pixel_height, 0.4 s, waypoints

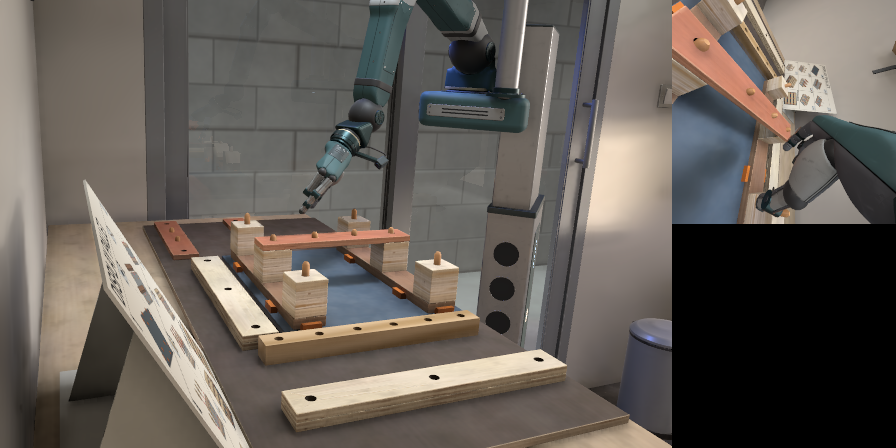R -41 263 1232, -50 86 2, -17 -8 -98, 47, tips 15 4 125, 15 89 126, 6 44 74. Base. Camera 414, 1 24 97, 100 -5 0

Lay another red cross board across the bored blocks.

R280203129488550474499t500500500i500500500m500500500 B500500500
